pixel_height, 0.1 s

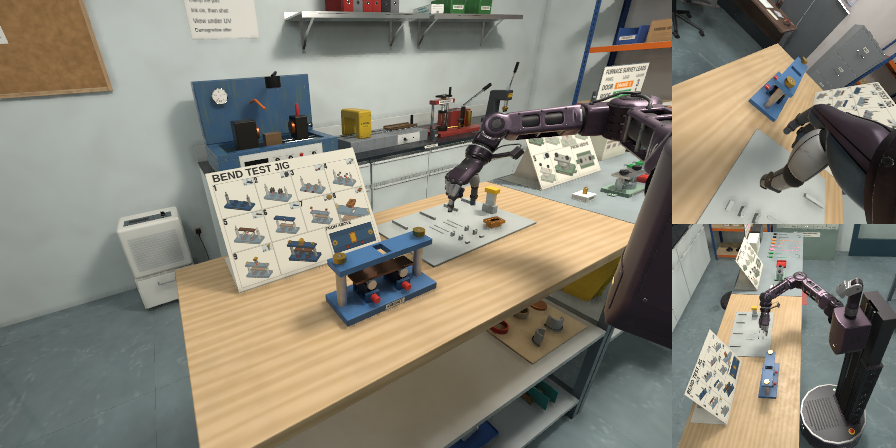R 301 327 764, 0 100 0, -89 0 -45, 43, tips 12 1 104, 13 77 105, 6 36 62, -8 33 56, -18 33 50. Base. Camera 472, -3 43 90, 100 6 0

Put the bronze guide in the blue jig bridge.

R471202134500504500499t500501500i500500500m500500500r500500500l499500499 B500500500
